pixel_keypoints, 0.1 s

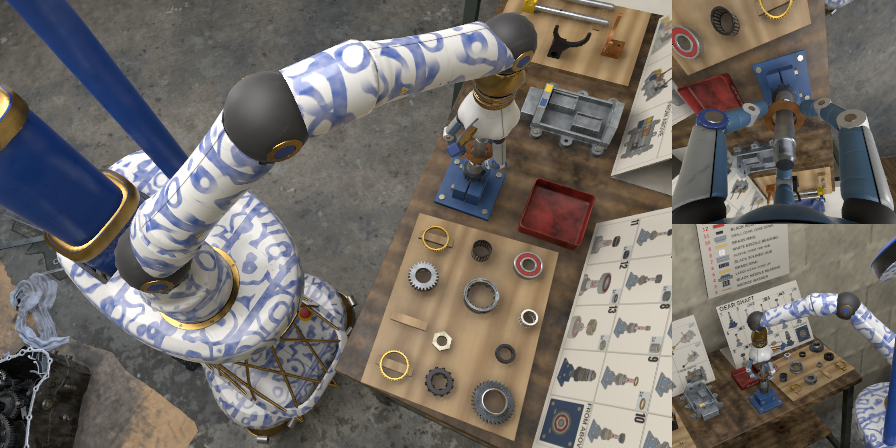R 248 -128 865, 13 40 91, -33 -84 42, 42, tips 0 -29 146, 25 14 146, -25 15 146. Base. Camera 919, -13 -40 -91

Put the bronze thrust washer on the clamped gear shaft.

R651332515647409517634378509t500513495i483491493m517491493 B500500500
